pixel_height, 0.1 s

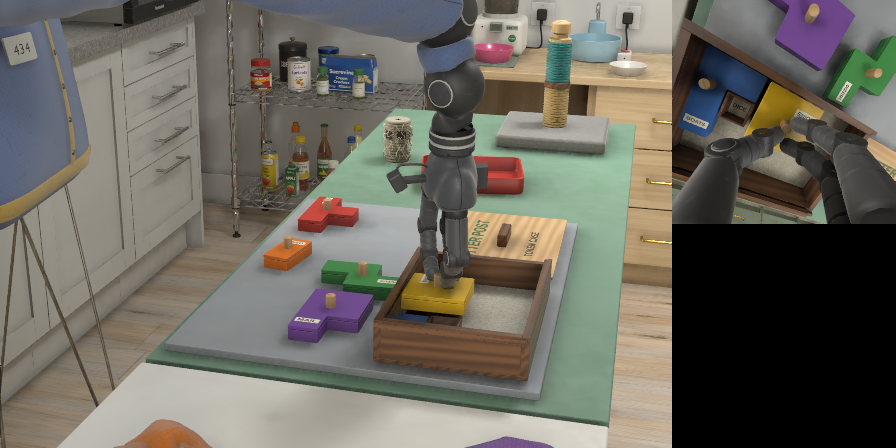R 151 552 1352, 0 99 10, -17 -10 98, 0, tips 0 -11 177, 15 17 178, -15 5 176. Camera 643, 0 34 94, 100 0 0

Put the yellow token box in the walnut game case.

R445276082500500500500t500507497i500490496m500500500
